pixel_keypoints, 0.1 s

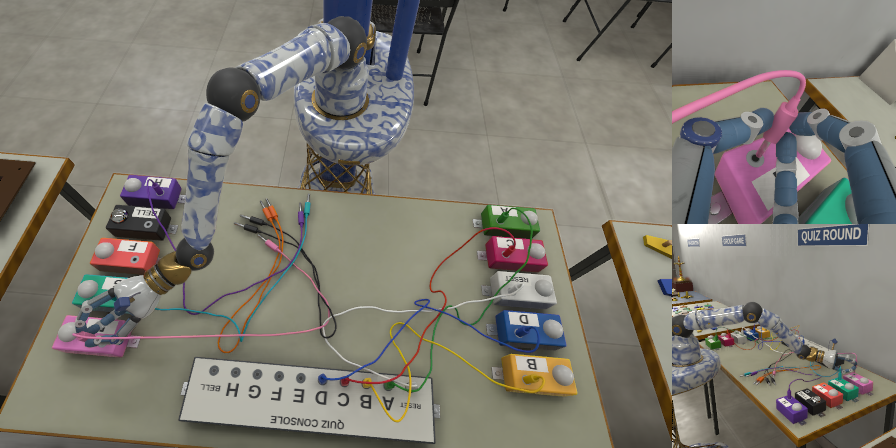R -486 215 712, -77 62 -16, -63 -67 40, 13, tips 0 -18 146, 10 7 144, -10 8 145. Base. Camera 844, 3 -49 -87

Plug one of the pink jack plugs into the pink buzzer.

R308604510258669514254657506t500517492i485490490m516488488
